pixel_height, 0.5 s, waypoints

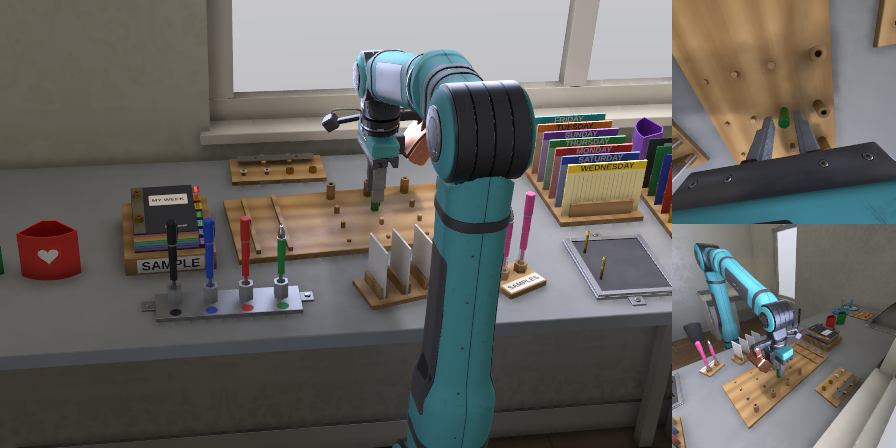R 103 995 1742, 0 100 0, -22 0 98, 28. Camera 1047, 2 52 85, 100 -3 0

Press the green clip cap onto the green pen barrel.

R374196039500500500500
